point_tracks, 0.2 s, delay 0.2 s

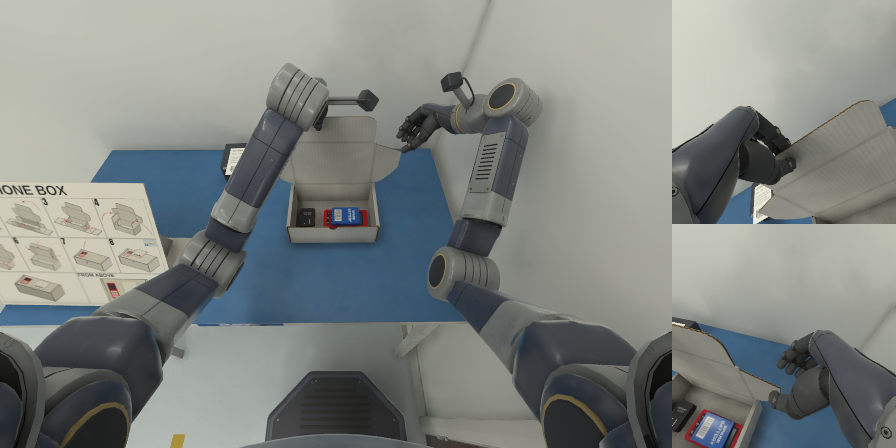R 164 -198 654, -57 47 67, -1 -82 57, 31, tips 15 24 124, 21 70 126, 4 70 125, -12 70 122, -27 73 109. L -39 -226 603, -1 26 97, 1 97 -26, 0, tips 15 -37 125, 21 -52 126, 4 -53 125, -13 -53 122, -28 -56 109. Base. Head 0 55. Camera 1445, 0 -57 -82
0: (446.1, 101.6, 0.573)
1: (405.3, 147.4, 0.639)
2: (402.1, 133.5, 0.669)
3: (0.015, 0.024, 0.124)
4: (0.021, 0.070, 0.126)
5: (0.004, 0.070, 0.125)
6: (-0.012, 0.070, 0.122)
7: (-0.027, 0.073, 0.109)
10: (313.6, 78.1, 0.487)
11: (317.3, 124.2, 0.601)
12: (317.4, 116.2, 0.606)
13: (0.015, -0.037, 0.125)
14: (0.021, -0.052, 0.126)
15: (0.004, -0.053, 0.125)
16: (-0.013, -0.053, 0.122)
17: (-0.028, -0.056, 0.109)
base: (0.000, 0.000, 0.000)
head: (-0.001, 0.959)

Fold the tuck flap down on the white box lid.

0: (446.0, 101.5, 0.573)
1: (405.3, 147.4, 0.639)
2: (402.1, 133.4, 0.669)
3: (0.015, 0.023, 0.124)
4: (0.021, 0.070, 0.125)
5: (0.004, 0.069, 0.125)
10: (313.3, 88.5, 0.482)
11: (317.1, 128.3, 0.598)
12: (317.1, 119.9, 0.602)
13: (0.017, -0.057, 0.117)
14: (0.020, -0.042, 0.121)
15: (0.004, -0.050, 0.123)
16: (-0.012, -0.050, 0.121)
17: (-0.027, -0.054, 0.109)
